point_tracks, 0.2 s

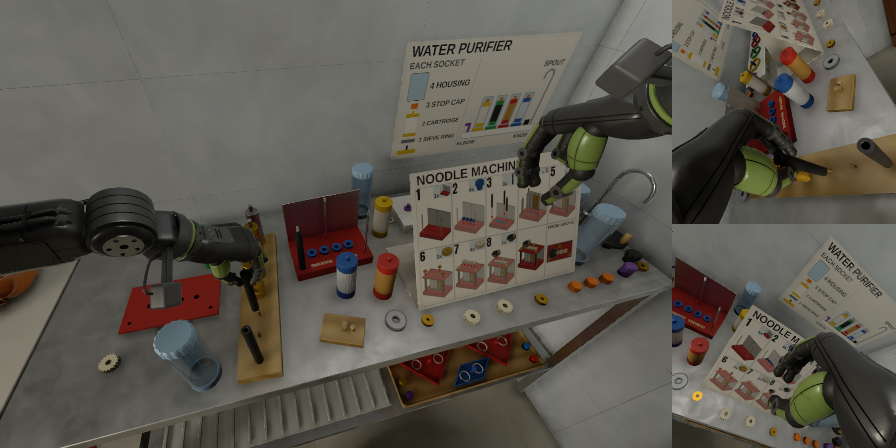R 269 -49 381, 0 72 69, -15 -68 71, 22, tips 15 28 124, 24 65 125, 6 66 125, -10 40 66, -21 39 60. L -163 97 516, -6 64 76, -86 36 -37, 7, tips 15 -36 124, 25 -58 126, 6 -58 124, -10 -40 59, -21 -40 54. Base. Head 2 43. Camera 1403, 0 -72 -69
0: (596.2, 91.3, 0.298)
1: (550.1, 195.7, 0.366)
2: (529.1, 176.6, 0.396)
3: (0.015, 0.028, 0.124)
4: (0.024, 0.065, 0.125)
5: (0.006, 0.066, 0.125)
6: (-0.010, 0.040, 0.066)
7: (-0.021, 0.039, 0.060)
10: (229.0, 236.4, 0.425)
11: (236.5, 280.5, 0.511)
12: (251.2, 274.1, 0.521)
13: (0.015, -0.036, 0.124)
14: (0.025, -0.058, 0.126)
15: (0.006, -0.058, 0.124)
16: (-0.010, -0.040, 0.059)
17: (-0.021, -0.040, 0.054)
base: (0.000, 0.000, 0.000)
head: (0.031, 0.759)

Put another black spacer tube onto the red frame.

0: (596.7, 91.3, 0.298)
1: (550.5, 195.8, 0.366)
2: (529.3, 176.7, 0.396)
4: (0.024, 0.066, 0.126)
10: (221.8, 215.2, 0.395)
11: (233.2, 264.8, 0.483)
12: (244.9, 260.1, 0.491)
13: (0.017, -0.046, 0.121)
14: (0.023, -0.051, 0.123)
15: (0.006, -0.053, 0.123)
16: (-0.010, -0.041, 0.057)
17: (-0.021, -0.040, 0.052)
